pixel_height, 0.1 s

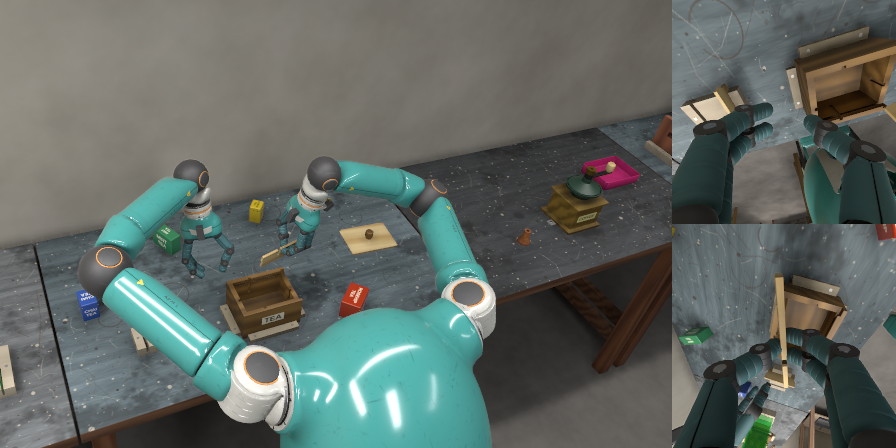R 14 1036 1125, -27 96 6, 65 22 -73, 0, tips 0 -9 144, 12 7 146, -12 7 146. L -157 1073 1066, 18 97 -15, 97 -16 16, 31, tips 0 29 146, 12 -19 147, -12 -19 147. Base. Camera 1227, 8 65 76, 99 -12 0

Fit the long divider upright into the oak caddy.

R274260172483517489500t500524486i500481490m500480490 L200274146498494504487t500491500i500504500m500504500
